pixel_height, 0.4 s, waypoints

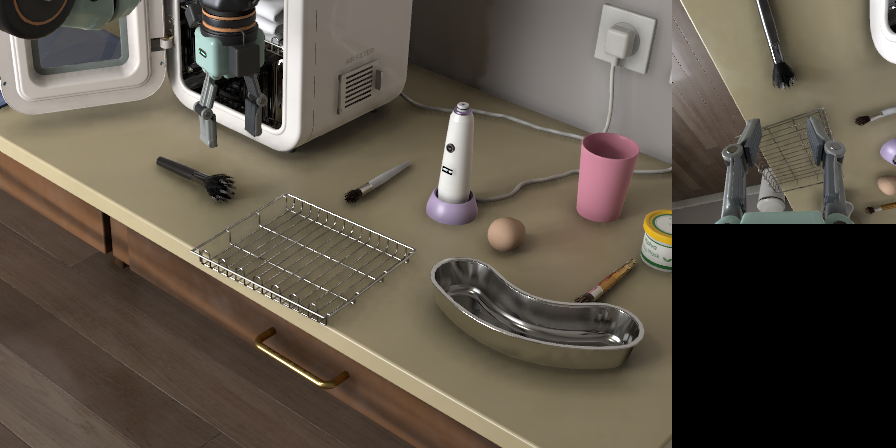R -107 657 1247, 0 100 -1, 84 0 54, 50. Camera 778, 2 54 84, 100 -4 0

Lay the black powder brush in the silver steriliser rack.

R193137077501469500499
